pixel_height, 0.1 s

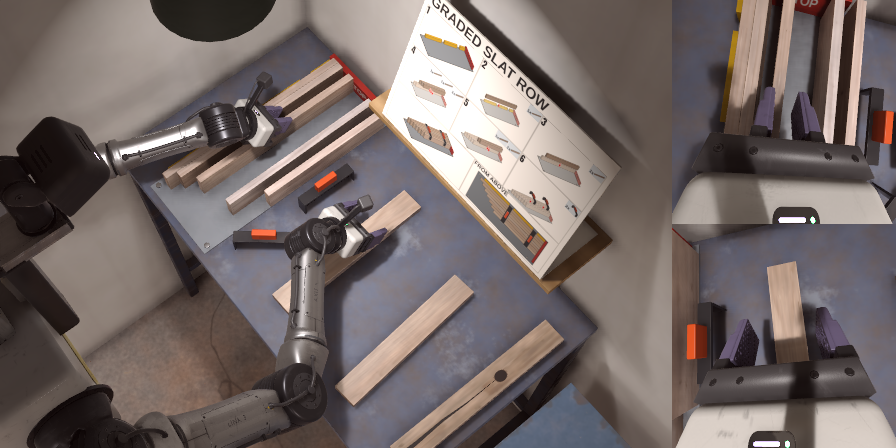R 8 1719 805, 61 61 51, 65 0 -76, 72. L -171 1712 1045, 60 65 47, 62 0 -79, 23. Camera 1800, -3 91 42, 100 3 0

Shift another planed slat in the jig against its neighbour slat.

R364222081 L287125095
